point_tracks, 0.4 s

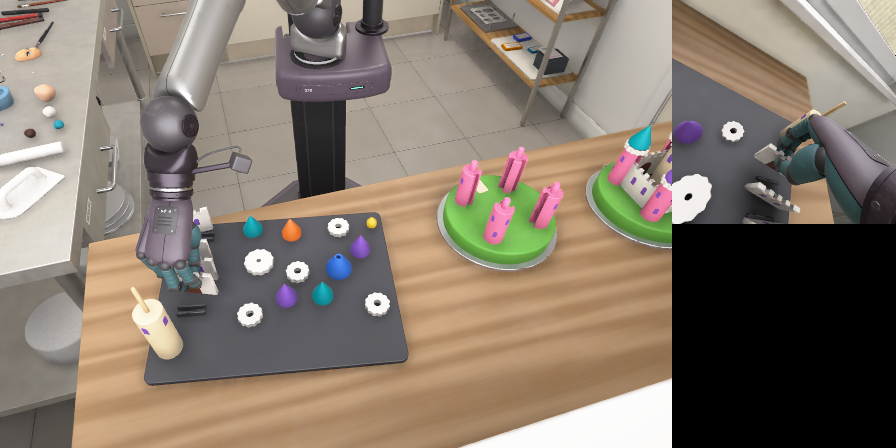R -225 83 720, 1 65 76, -10 75 -65, 1, tips 15 38 124, 24 54 125, 6 54 125, -9 40 60, -21 40 55. Camera 678, -1 -65 -76
0: (169.9, 226.7, 0.629)
1: (193.6, 270.7, 0.727)
2: (189.5, 281.9, 0.713)
3: (0.015, 0.038, 0.124)
4: (0.024, 0.054, 0.125)
5: (0.006, 0.054, 0.125)
6: (-0.009, 0.040, 0.060)
7: (-0.021, 0.040, 0.055)

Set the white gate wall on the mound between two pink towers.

0: (214.0, 178.2, 0.602)
1: (232.6, 231.3, 0.699)
2: (230.4, 241.6, 0.686)
3: (0.017, 0.056, 0.116)
4: (0.022, 0.045, 0.121)
5: (0.005, 0.044, 0.120)
6: (-0.010, 0.041, 0.057)
7: (-0.021, 0.041, 0.053)
